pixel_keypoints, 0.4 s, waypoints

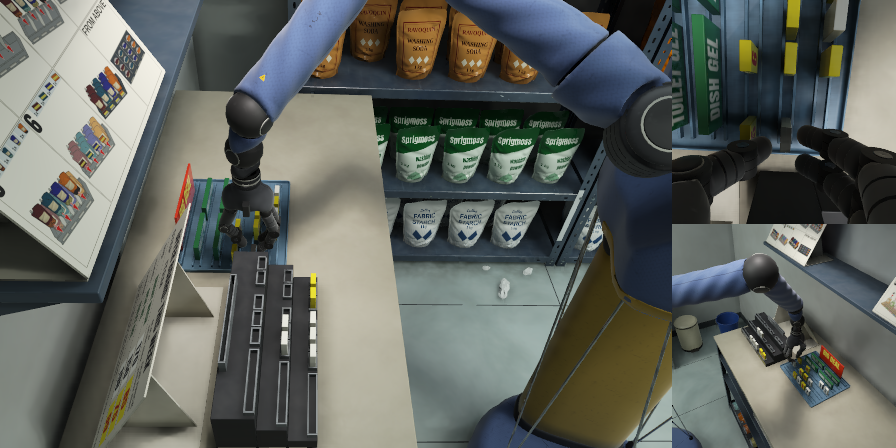R -195 37 1320, -5 71 70, 100 2 4, 23, tips 0 -23 177, 15 22 178, -15 22 179. Base. Camera 1037, 5 -71 -70

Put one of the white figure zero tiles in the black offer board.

R413477514405532513427533513t500500500i500500500m500500500 B500500500
